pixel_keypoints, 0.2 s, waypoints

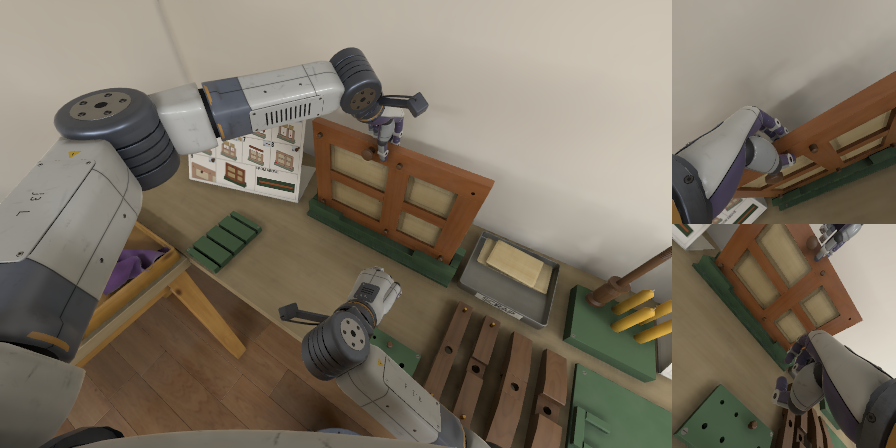R 82 153 589, 32 44 84, 34 -88 33, 11, tips 17 28 106, 17 66 108, 7 43 74, -10 40 66, -22 39 59. L 115 -162 638, 10 63 77, -54 68 -49, 19, tips 15 -31 126, 22 -65 128, 4 -65 129, -10 -40 66, -22 -39 59. Base. Head 4 50. Camera 697, 0 -64 -77

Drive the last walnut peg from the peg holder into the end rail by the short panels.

R545610521545650508552625517t500500500i500501500m500500500r500500500l500500500 L553314501548396507552386496t502479493i499509498m501510496r500500499l500500500 B500500500
